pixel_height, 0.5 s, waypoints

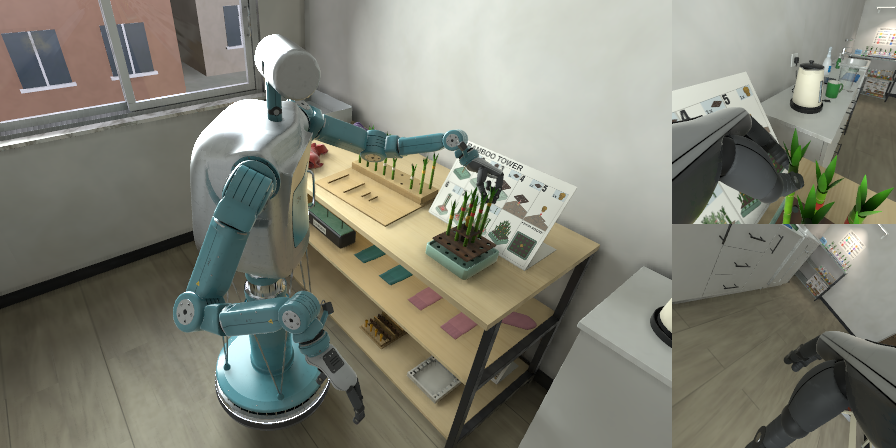R 26 822 523, 0 100 -1, 72 0 -69, 96, tips 15 -12 123, 21 106 124, 4 106 125. L 495 662 1097, -3 72 -69, -100 1 5, 1, tips 16 -34 124, 16 -55 126, 7 -45 63. Base. Camera 879, 1 57 82, 100 -2 0

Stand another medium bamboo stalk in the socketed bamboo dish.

R338396058t500500500i500500500 L489200210500500500499t502488497i502512496m500500500
